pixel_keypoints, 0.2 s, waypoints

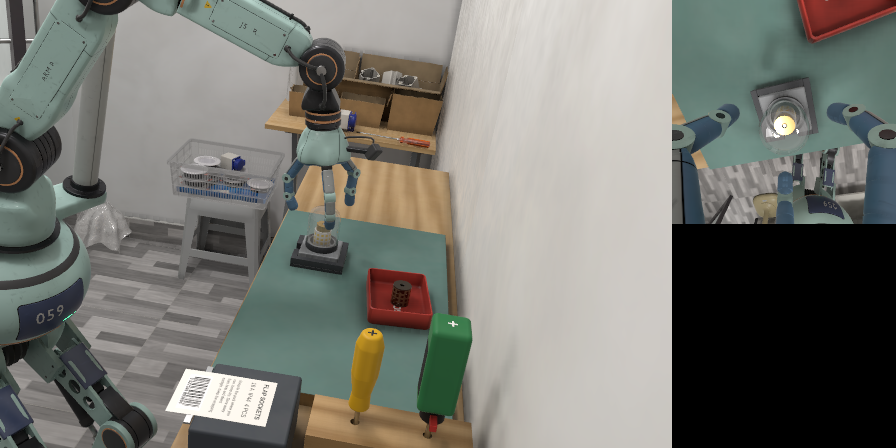R -21 -29 1167, 0 90 44, -78 27 -57, 99, tips 0 -58 147, 50 27 147, -49 30 147. Base. Camera 606, 12 -89 -43

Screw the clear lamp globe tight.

R469362494509440492453479496t500499500i501500500m499499500 B499500500
